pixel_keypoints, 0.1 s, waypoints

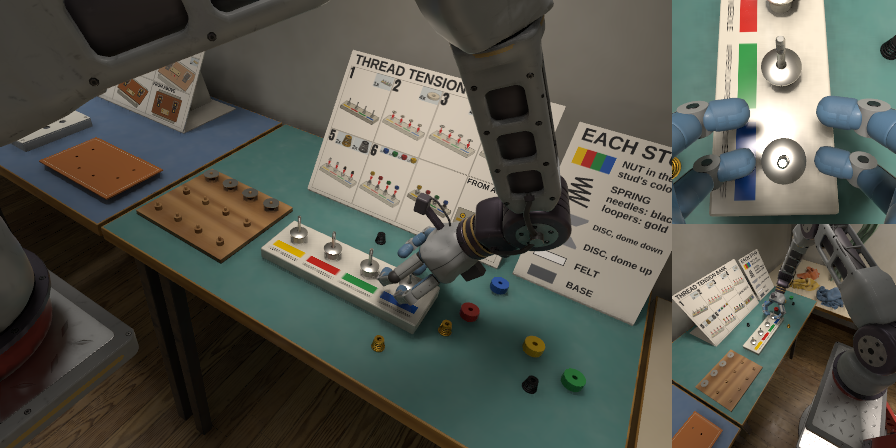R 101 79 752, -56 38 73, 54 -51 68, 38, tips 18 -27 131, 18 27 131, -18 28 131, -18 -27 131. Base. Camera 575, 6 -78 -62

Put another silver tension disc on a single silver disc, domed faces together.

R620528494556582495570554492t500500500i500499500m500500500r500500500 B500499500
